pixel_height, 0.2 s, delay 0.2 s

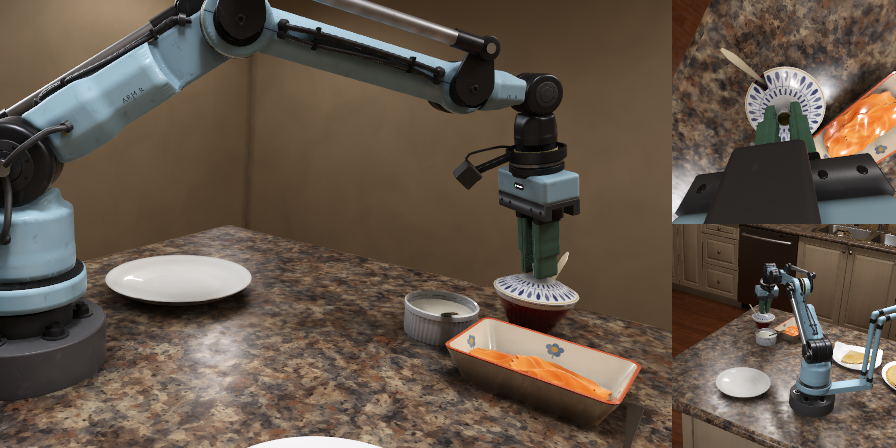R 274 210 727, 20 98 6, 31 0 -95, 16. Camera 309, 2 24 97, 100 -8 0

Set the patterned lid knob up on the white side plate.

R539257107500500500484
